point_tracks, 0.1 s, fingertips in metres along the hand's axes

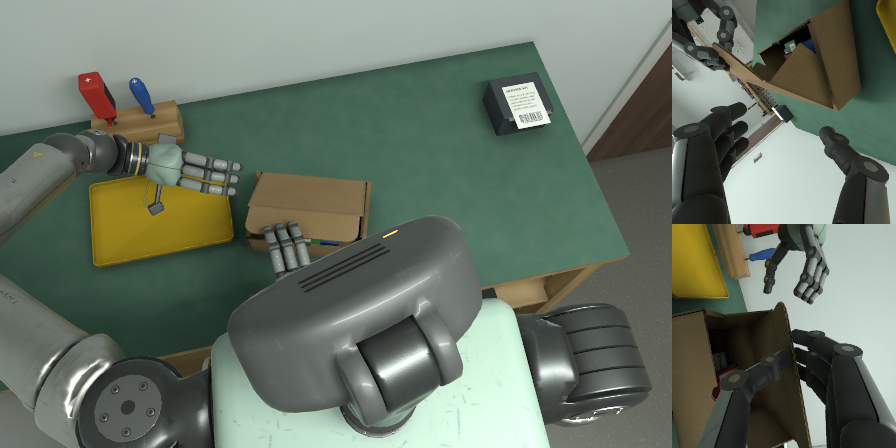R -103 20 1093, -30 -88 37, 11 -42 -90, 0, tips 0 0 141, 23 16 146, 0 14 146, -23 14 146. L -212 -96 1125, 89 13 44, -40 -25 88, 84, tips 0 51 145, 23 -50 147, 0 -50 147, -23 -50 147. Base. Camera 2004, 0 -41 -91
0: (297.2, 293.8, 1.049)
1: (279.1, 236.1, 1.102)
2: (279.3, 231.7, 1.084)
3 thumb: (0.000, 0.000, 0.141)
4 index: (0.023, 0.016, 0.146)
5 middle: (0.000, 0.014, 0.146)
6 ring: (-0.023, 0.014, 0.146)
10: (159.4, 162.0, 1.072)
11: (217.5, 168.3, 1.171)
12: (230.3, 177.6, 1.079)
13 thumb: (0.000, 0.051, 0.145)
14 index: (0.023, -0.050, 0.147)
15 middle: (0.000, -0.050, 0.147)
16 ring: (-0.023, -0.050, 0.147)
base: (0.000, 0.000, 0.000)

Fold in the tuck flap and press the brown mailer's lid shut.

0: (297.1, 293.8, 1.049)
1: (279.0, 236.1, 1.102)
2: (279.3, 231.7, 1.084)
3 thumb: (0.000, 0.010, 0.135)
4 index: (0.023, 0.011, 0.144)
5 middle: (0.000, 0.004, 0.142)
6 ring: (-0.023, 0.003, 0.141)
10: (182.7, 147.3, 1.101)
11: (239.3, 161.6, 1.195)
12: (249.7, 167.6, 1.096)
13 thumb: (0.000, 0.053, 0.145)
14 index: (0.023, -0.052, 0.146)
15 middle: (0.000, -0.052, 0.147)
16 ring: (-0.023, -0.052, 0.147)
